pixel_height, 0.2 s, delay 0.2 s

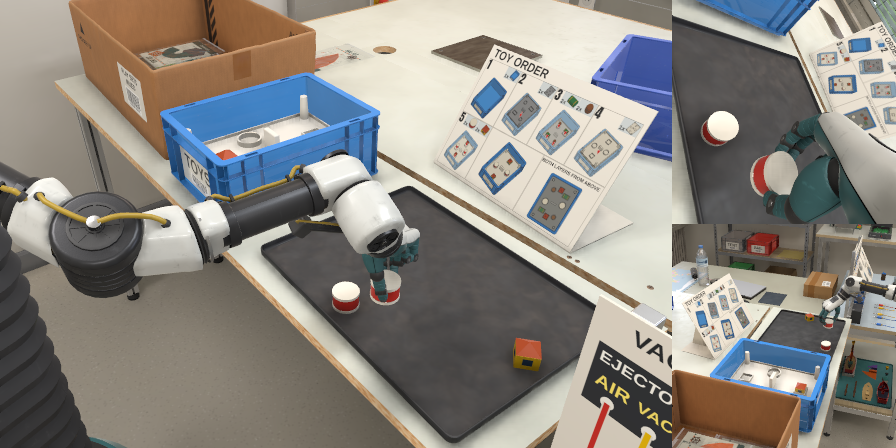R 73 633 734, 13 99 0, 22 -3 97, 40, tips 15 19 124, 24 74 125, 6 74 125, -10 43 56, -22 42 51. Base. Camera 746, 0 58 82, 100 1 0

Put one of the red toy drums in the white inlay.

R375254138506494504485t500513497i499493499m500493498r500500500l501499500 B500500500
